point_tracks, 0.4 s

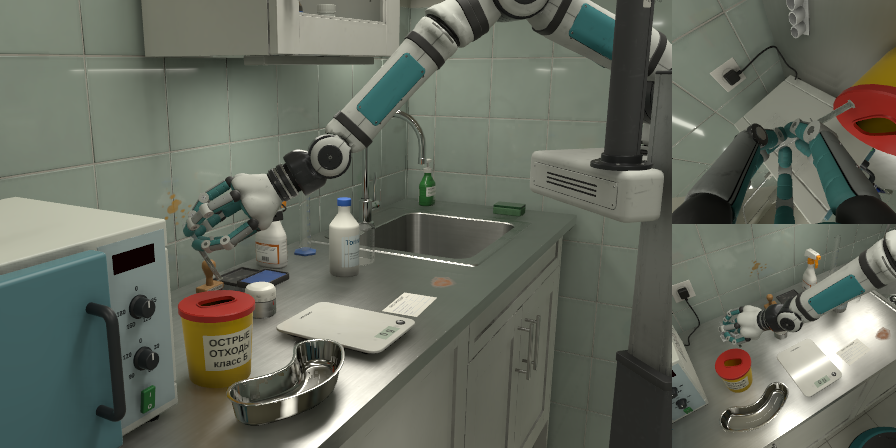R -229 15 1101, -86 51 1, 12 22 -97, 19, tips 0 -6 145, 12 -3 147, 12 20 147, -13 20 147, -12 -3 147. Camera 490, -1 -97 -23
0: (259.2, 195.4, 1.100)
1: (197.7, 229.4, 1.120)
2: (195.7, 235.0, 1.082)
3: (0.000, -0.006, 0.145)
4: (0.012, -0.003, 0.147)
5: (0.012, 0.020, 0.147)
6: (-0.013, 0.020, 0.147)
7: (-0.012, -0.003, 0.147)

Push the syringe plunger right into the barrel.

0: (246.8, 207.9, 1.069)
1: (177.6, 235.4, 1.073)
2: (176.6, 239.2, 1.049)
3: (0.000, -0.004, 0.143)
4: (0.009, 0.002, 0.145)
5: (0.009, 0.013, 0.144)
6: (-0.010, 0.014, 0.144)
7: (-0.009, 0.001, 0.145)
